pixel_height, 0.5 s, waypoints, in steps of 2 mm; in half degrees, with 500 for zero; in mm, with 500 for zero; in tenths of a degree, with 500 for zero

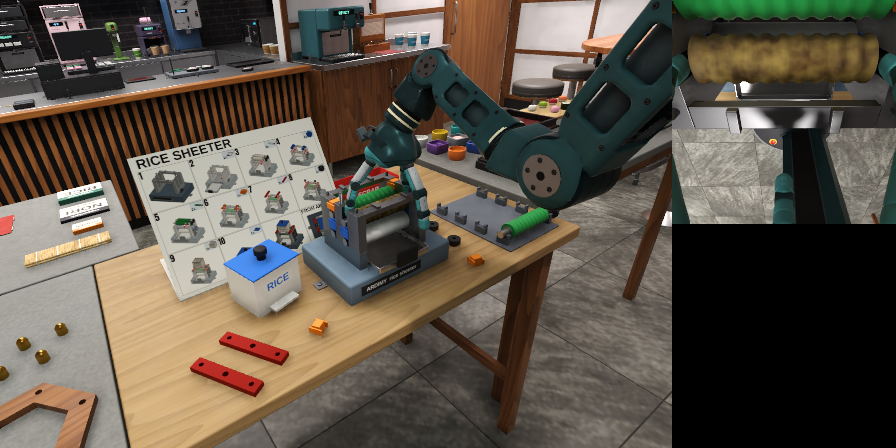R 84 350 688, 0 100 0, 100 0 5, 148, tips 0 -83 152, 72 42 152, -71 41 153. Base. Camera 1311, -3 48 87, 100 7 0

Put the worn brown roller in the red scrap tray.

R393207479500500500492t500500499i492495500m507496500 B500500500
